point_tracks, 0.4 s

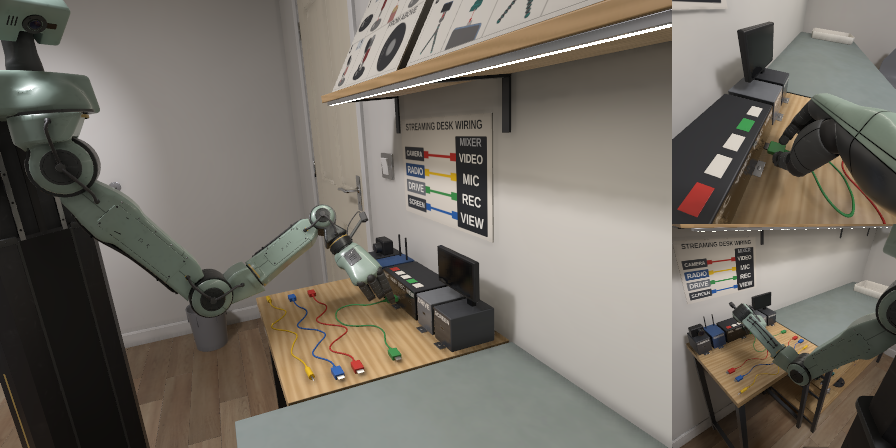R 133 186 1067, 53 77 35, 26 24 -93, 5, tips 19 40 148, 21 74 150, 8 54 76, -13 52 68. Base. Camera 504, -10 -97 -24
0: (362.9, 260.2, 1.025)
1: (384.3, 292.4, 1.079)
2: (387.9, 296.3, 1.055)
3: (0.019, 0.040, 0.148)
4: (0.021, 0.074, 0.150)
5: (0.008, 0.054, 0.076)
6: (-0.013, 0.052, 0.068)
base: (0.000, 0.000, 0.000)

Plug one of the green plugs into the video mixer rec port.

0: (363.7, 260.1, 1.026)
1: (385.4, 292.7, 1.077)
2: (388.4, 295.7, 1.058)
3: (0.022, 0.047, 0.146)
4: (0.022, 0.067, 0.148)
6: (-0.013, 0.051, 0.068)
